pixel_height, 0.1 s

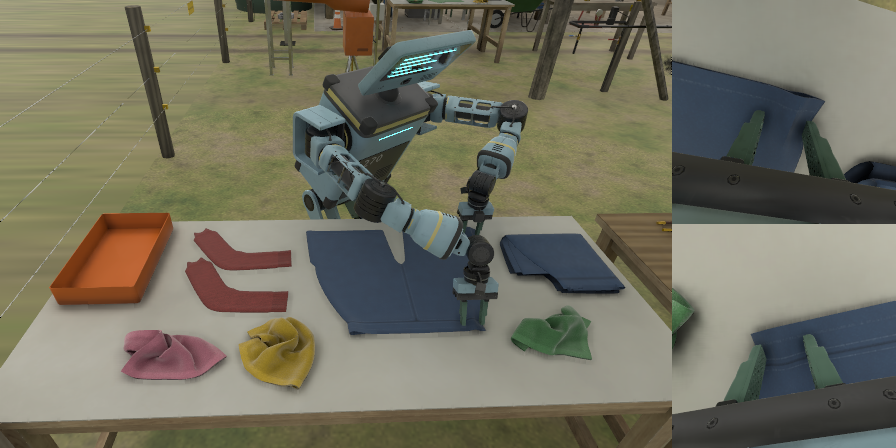R 396 914 813, 2 94 -35, -100 0 -5, 43. L 497 917 1229, 0 100 0, 100 0 5, 43. Base. Camera 931, 1 58 81, 100 -1 0

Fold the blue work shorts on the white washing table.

R470320015500500500495 L468233011500500499494 B500500500
